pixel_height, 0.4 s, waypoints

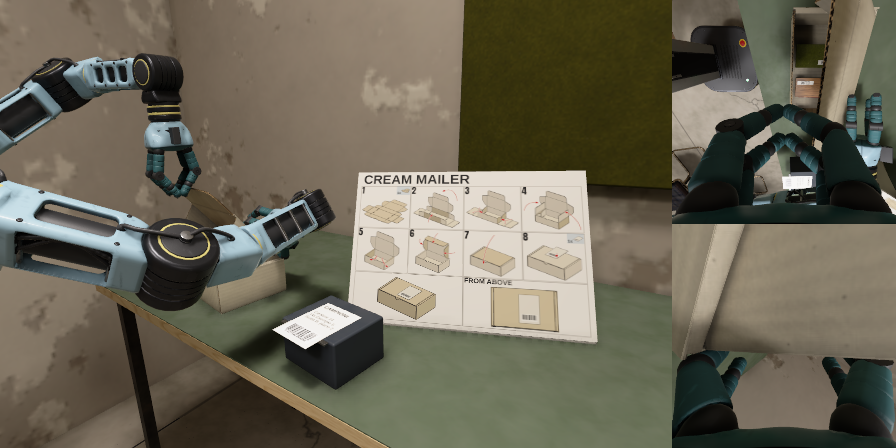R -181 260 880, -59 42 68, -64 -76 -8, 90, tips 19 -53 131, 19 53 131, -19 53 131, -19 -53 131. L -329 122 780, 0 100 0, 75 0 66, 0, tips 18 6 131, 19 -7 130, -19 -5 131, -19 8 130. Base. Camera 374, -1 26 97, 100 4 0

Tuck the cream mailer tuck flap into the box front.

R263237114500500500499t500500500i500499500m500500500r500500500 L177202224502500498500t500497499i500503498m500503499r500497499 B500500500
